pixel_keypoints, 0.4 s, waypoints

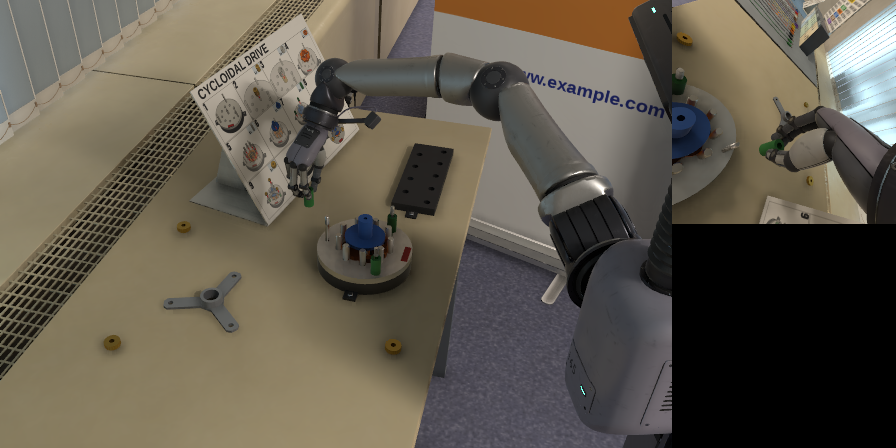R -49 -61 1317, 1 79 61, -60 49 -63, 11, tips 13 26 105, 20 49 106, 5 50 106, -8 35 50. Base. Camera 903, 0 -79 -61

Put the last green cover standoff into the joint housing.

R489371498491453496488463500t500506498i499497499m500497499r500500500 B500500500
